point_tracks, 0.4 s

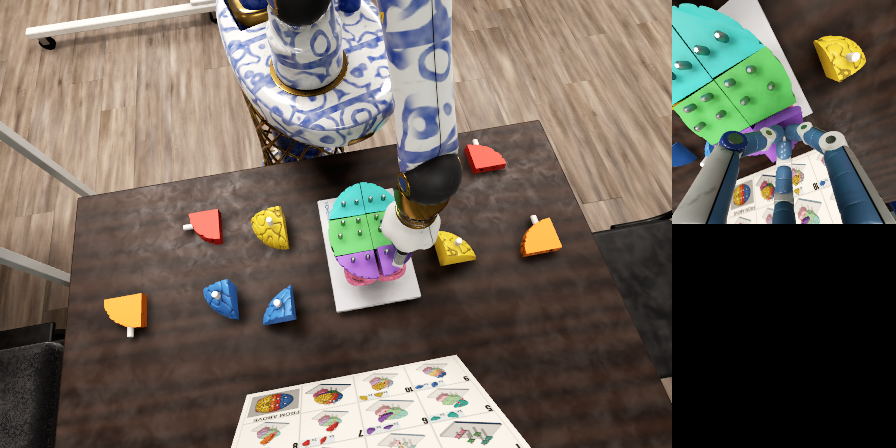R 119 42 692, 2 40 91, 66 68 -32, 3, tips 0 -9 145, 8 5 145, -8 5 146. Base. Camera 1566, -3 -38 -92
0: (411.5, 218.7, 0.582)
1: (396.6, 241.9, 0.696)
2: (405.5, 250.8, 0.688)
3: (0.000, -0.009, 0.145)
4: (0.008, 0.005, 0.145)
5: (-0.008, 0.005, 0.146)
base: (0.000, 0.000, 0.000)

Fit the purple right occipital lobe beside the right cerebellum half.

0: (408.0, 221.2, 0.597)
1: (391.7, 242.0, 0.712)
2: (404.4, 254.5, 0.701)
3: (0.000, 0.008, 0.134)
4: (-0.015, -0.008, 0.128)
5: (0.016, -0.009, 0.127)
